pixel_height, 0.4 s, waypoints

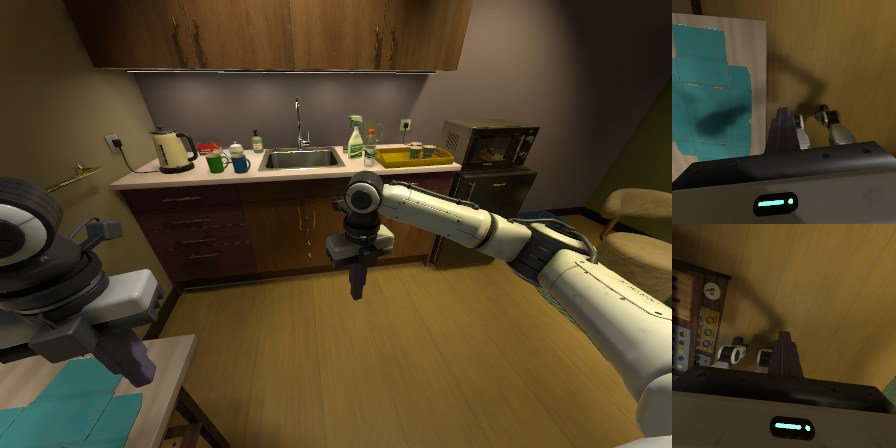R 48 421 358, 0 100 0, 93 0 37, 0. L -278 356 157, 0 100 0, 93 0 36, 0. Base. Head -21 33. Camera 565, 0 54 84, 100 0 0

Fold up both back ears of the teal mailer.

R356292144 L142372209 B612498478
